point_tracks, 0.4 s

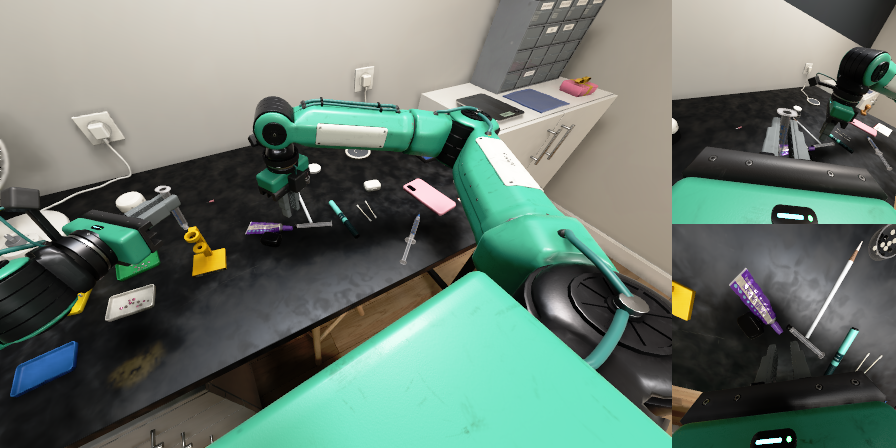R -108 -38 595, 0 68 74, 56 -61 56, 20. L -298 -39 437, 28 -59 76, 96 16 -23, 13. Base. Camera 504, 0 -67 -75
0: (281.9, 164.5, 0.506)
1: (284.2, 212.1, 0.584)
2: (295.2, 202.5, 0.606)
10: (97.1, 246.1, 0.346)
11: (173.1, 202.3, 0.434)
12: (158.2, 199.7, 0.441)
base: (0.000, 0.000, 0.000)

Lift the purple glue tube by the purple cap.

0: (276.0, 182.2, 0.528)
1: (282.4, 226.8, 0.603)
2: (286.7, 215.2, 0.629)
10: (103.5, 258.9, 0.362)
11: (172.2, 209.5, 0.443)
12: (159.1, 206.4, 0.448)
